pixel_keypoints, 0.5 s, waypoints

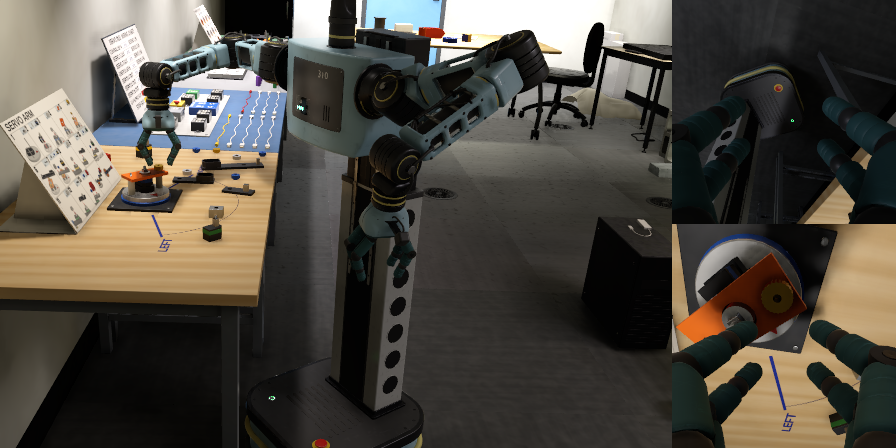R -472 -174 1849, -4 96 29, 97 -3 23, 36, tips 18 -26 131, 19 26 131, -19 26 131, -19 -26 131. L 75 78 1263, -11 85 52, -95 6 -29, 54, tips 19 35 131, 19 -35 131, -19 -35 131, -19 35 131. Base. Camera 674, 6 -93 -37

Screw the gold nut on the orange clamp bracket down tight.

R328330504323398501339395509t500500500i500500500m500500500r500500500 L549479500521564501557560499t500499500i500500500m500500500r500500500 B500500500
